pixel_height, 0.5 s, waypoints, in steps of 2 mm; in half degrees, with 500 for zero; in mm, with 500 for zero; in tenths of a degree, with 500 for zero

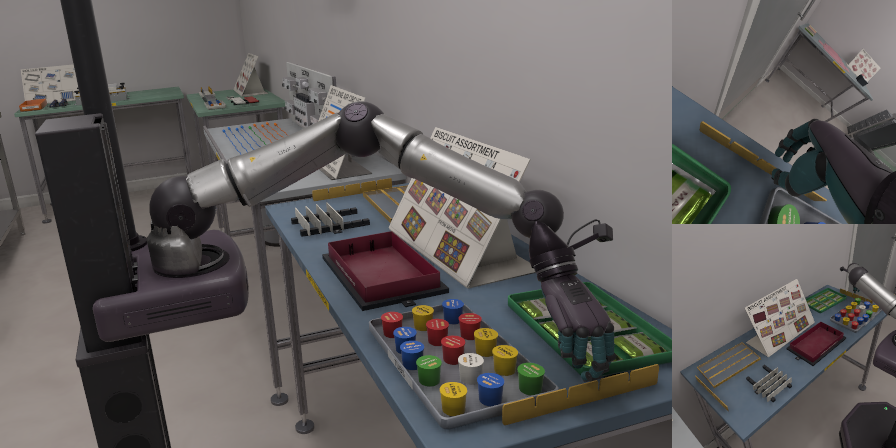R 332 543 813, 0 100 0, 28 0 -96, 16, tips 15 31 125, 24 62 125, 6 62 126, -10 40 66, -21 39 60. Base. Camera 1460, -3 34 94, 100 7 0

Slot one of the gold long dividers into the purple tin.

R581383442500499499500t500500500i500500500m500500500r500500500l500500500
